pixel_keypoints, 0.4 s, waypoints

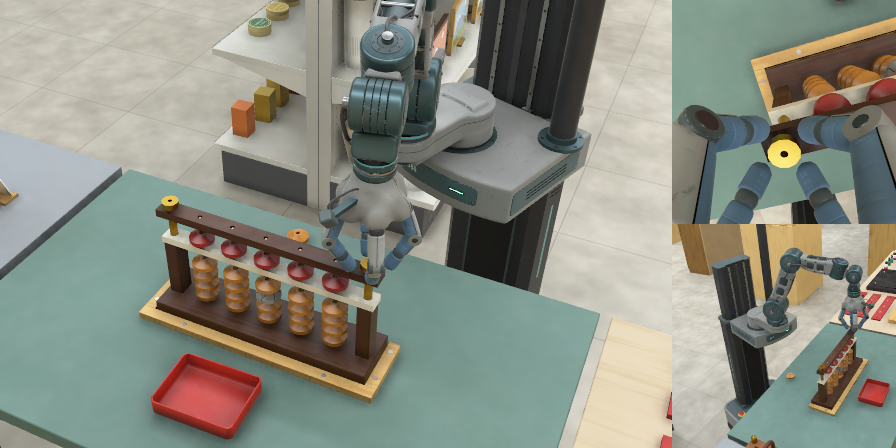R 50 53 1248, -2 78 63, -7 -62 78, 40, tips 0 -30 157, 29 0 158, 0 29 158, -29 0 157. Base. Camera 1044, 1 -78 -62

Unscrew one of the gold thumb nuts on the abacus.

R537455500536571502532535498t500505500i495500500m500494500r505500500 B500500500
